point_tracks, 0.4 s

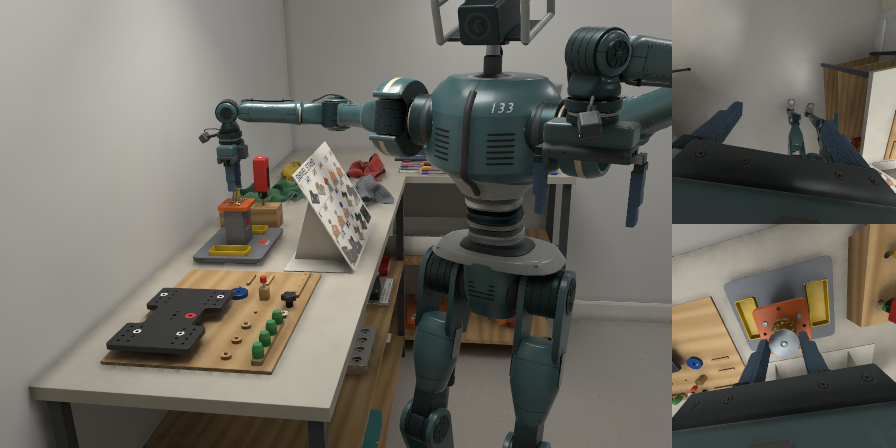R -289 -112 1860, 4 95 32, 17 -33 93, 41. L 337 -18 887, 4 95 32, -81 -15 56, 110. Base. Camera 673, -4 -95 -32
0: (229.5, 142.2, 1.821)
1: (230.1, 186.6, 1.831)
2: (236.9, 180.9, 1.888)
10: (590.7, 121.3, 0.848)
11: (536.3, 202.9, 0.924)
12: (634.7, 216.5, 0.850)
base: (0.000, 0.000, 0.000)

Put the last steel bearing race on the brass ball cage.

0: (229.8, 146.2, 1.825)
1: (231.4, 189.7, 1.843)
2: (236.3, 185.5, 1.884)
10: (590.9, 121.5, 0.848)
11: (536.4, 203.1, 0.923)
12: (634.9, 216.7, 0.850)
